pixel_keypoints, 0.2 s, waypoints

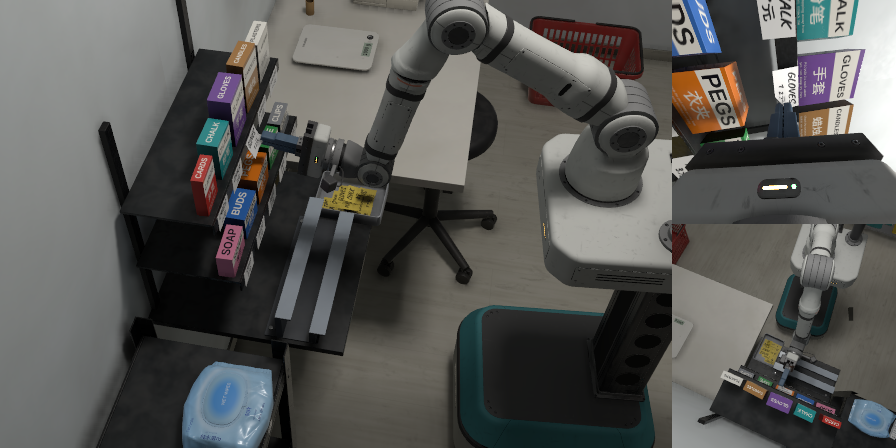R -137 -171 1651, -97 -25 0, 15 -62 -77, 0. Camera 1446, 0 -65 -76

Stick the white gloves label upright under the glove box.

R484388497426376500427365500
